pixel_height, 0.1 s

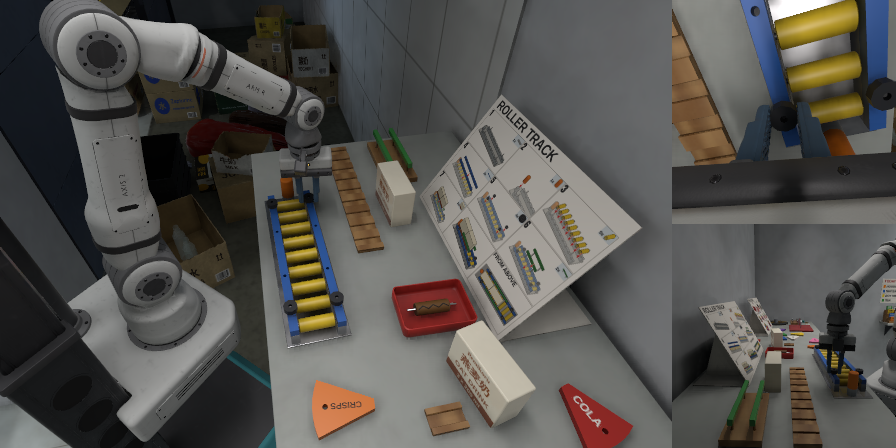R -70 619 741, 0 100 0, -100 0 -6, 23. Base. Camera 683, -1 69 72, 100 1 0

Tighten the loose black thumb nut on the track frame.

R308195064501550500494 B500500500
